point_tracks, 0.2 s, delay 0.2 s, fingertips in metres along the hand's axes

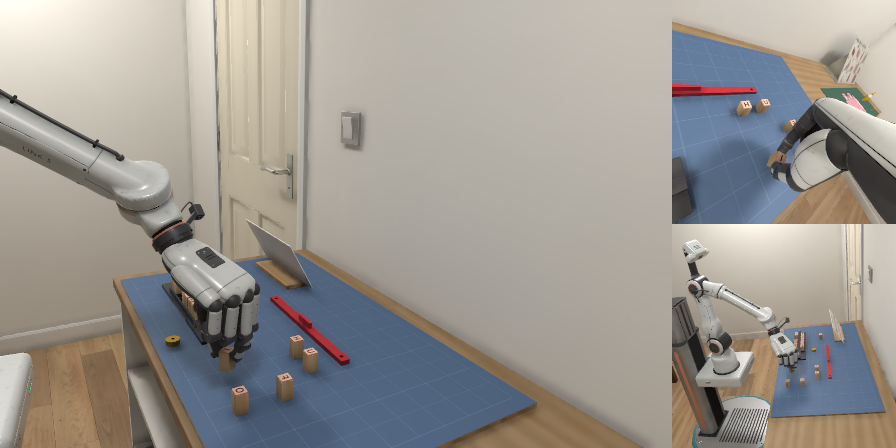R -180 209 839, -2 97 26, 93 12 -35, 5, tips 21 46 177, 23 82 178, 9 62 98, -14 57 86, -30 57 78. Base. Camera 489, 3 -97 -26
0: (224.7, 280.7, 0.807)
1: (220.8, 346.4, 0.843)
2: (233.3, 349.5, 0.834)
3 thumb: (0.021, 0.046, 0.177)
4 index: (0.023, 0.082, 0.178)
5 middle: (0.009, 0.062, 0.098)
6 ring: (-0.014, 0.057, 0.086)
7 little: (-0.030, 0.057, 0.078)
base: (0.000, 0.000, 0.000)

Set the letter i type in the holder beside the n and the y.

0: (210.3, 245.0, 0.865)
1: (207.3, 308.8, 0.897)
2: (217.9, 310.0, 0.894)
3 thumb: (0.023, 0.061, 0.173)
4 index: (0.024, 0.070, 0.174)
5 middle: (0.009, 0.062, 0.091)
6 ring: (-0.015, 0.059, 0.081)
7 little: (-0.030, 0.059, 0.073)
